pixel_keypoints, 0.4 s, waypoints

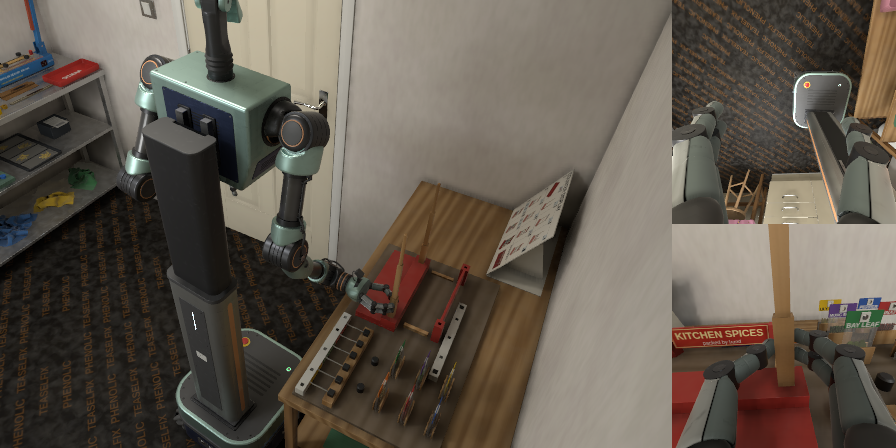R 170 243 1584, 87 36 -33, -49 55 -68, 14, tips 0 -15 145, 12 16 146, -12 16 146. L -419 -147 1862, -9 73 68, 81 45 -38, 126, tips 0 75 145, 12 -74 147, -12 -74 147. Base. Camera 1329, 5 -75 -66

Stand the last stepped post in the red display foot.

R520593501555614498553620504t500515494i500487495m500487495 L381397500 B500500500
